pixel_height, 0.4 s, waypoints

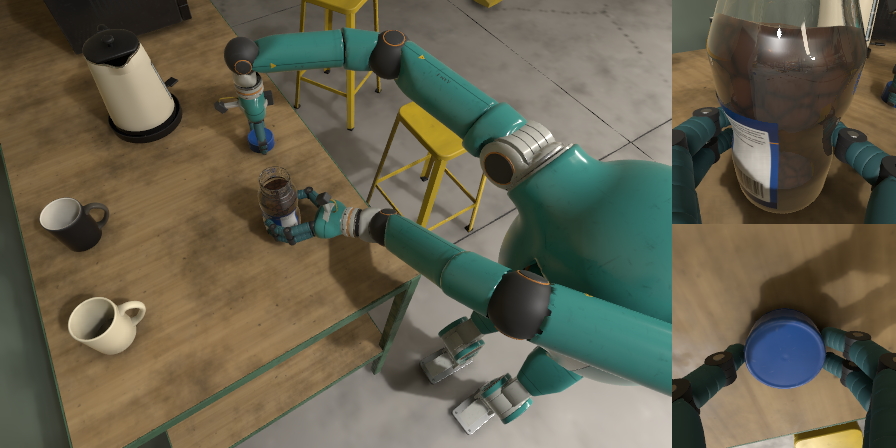R -183 769 726, 0 100 1, -28 -1 96, 60, tips 0 -39 146, 12 37 147, -12 38 147. L -113 744 490, -93 20 30, 31 2 95, 67, tips 0 42 145, 12 -40 146, -12 -45 146. Camera 792, 1 85 52, 100 -1 0

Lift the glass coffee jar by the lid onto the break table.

R259134032500499500485t500505499i500497499m500495500 L280210048500500500485t500466491i500529494m500528496
